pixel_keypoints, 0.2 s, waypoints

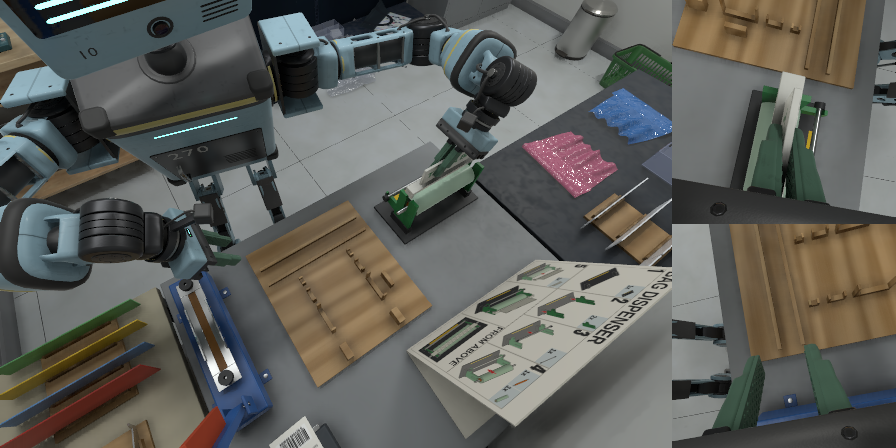R -204 50 597, 42 19 89, 55 73 -42, 36. L 225 -123 707, -42 66 62, -54 -74 40, 6. Base. Camera 758, 0 -49 -87

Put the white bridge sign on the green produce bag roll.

R336524498386522499398555499 L635351505596414503601423507 B499500500
